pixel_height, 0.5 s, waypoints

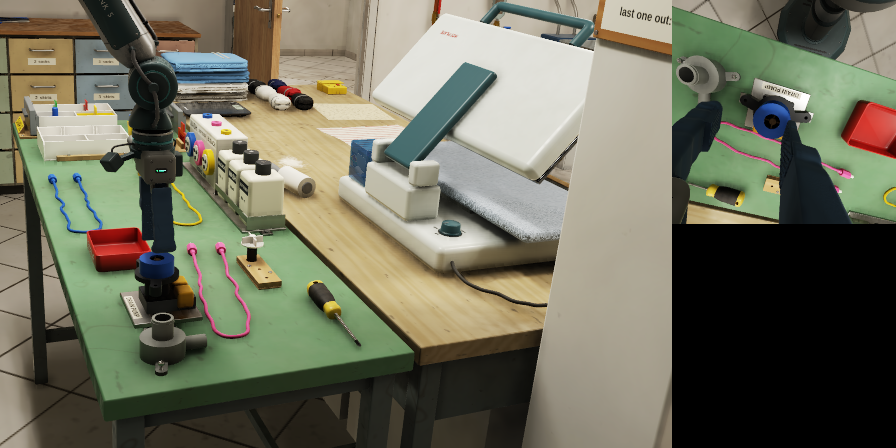R -261 511 1280, 0 100 -1, -40 1 91, 72. Base. Camera 640, 3 35 94, 100 -8 0

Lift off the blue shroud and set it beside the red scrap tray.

R152255085501500501500 B500500500
